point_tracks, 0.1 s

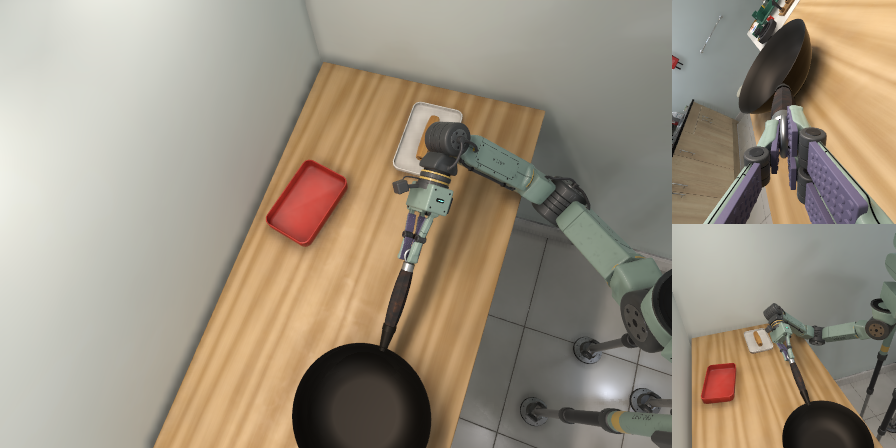R 156 62 1000, -28 96 8, -35 -18 92, 5. Base. Camera 1117, -15 -33 -93
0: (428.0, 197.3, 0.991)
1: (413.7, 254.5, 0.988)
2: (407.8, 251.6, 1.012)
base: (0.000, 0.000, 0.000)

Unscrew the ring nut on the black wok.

0: (427.8, 197.4, 0.991)
1: (412.9, 254.3, 0.991)
2: (408.1, 252.0, 1.009)
